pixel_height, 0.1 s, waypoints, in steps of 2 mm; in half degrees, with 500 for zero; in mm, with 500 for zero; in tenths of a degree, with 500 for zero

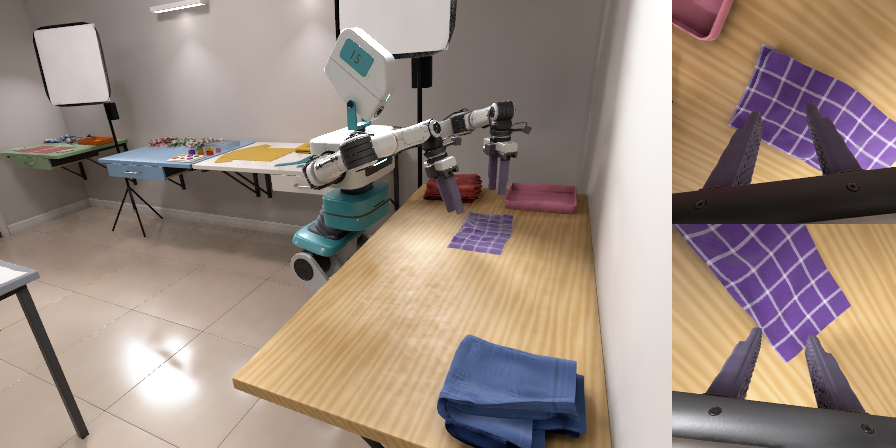R 338 480 1224, 30 94 -17, 22 -24 -95, 50. L 513 469 1351, 0 100 -1, 19 0 -98, 50. Base. Camera 1369, -3 38 92, 100 8 0

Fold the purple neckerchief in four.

R456207444504515496500 L498190449500515500500 B500500500
